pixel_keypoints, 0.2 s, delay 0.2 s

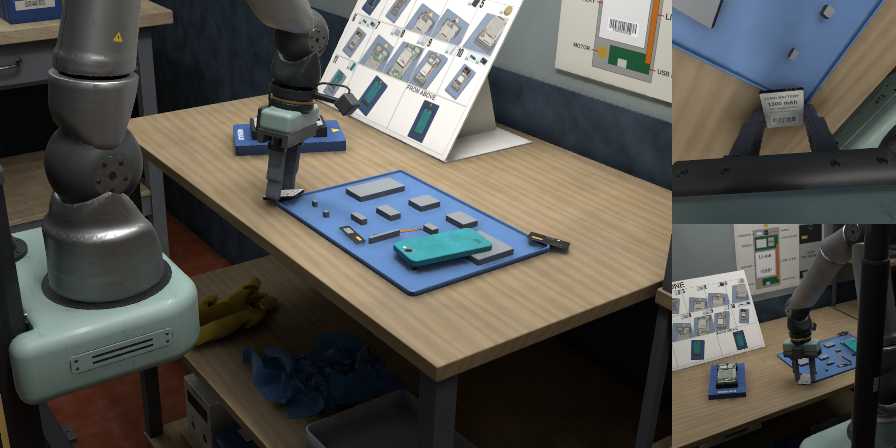R -81 -55 1343, -15 94 32, -34 26 -90, 42. Camera 531, 0 -91 -42

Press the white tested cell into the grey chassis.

R454294495450407493437419498
